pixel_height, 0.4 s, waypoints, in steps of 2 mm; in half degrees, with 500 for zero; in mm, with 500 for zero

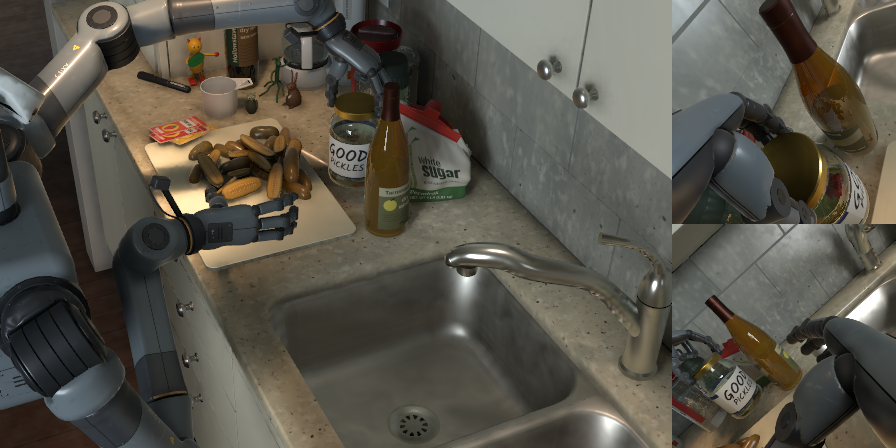R -132 1001 1415, 24 21 95, 97 0 -24, 96, tips 17 -24 116, 30 118 116, 6 119 118, -19 119 114. L 45 967 1666, -1 100 -2, -95 -1 31, 74, tips 17 -1 124, 28 -91 125, 6 -92 125, -14 -43 56. Camera 2075, 0 60 80, 100 -1 0

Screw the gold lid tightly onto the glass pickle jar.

R251197537500500500500t500499499i500501500m500501500r500500500 L361115540500492499485t501467498i501514500m498517498r500500500
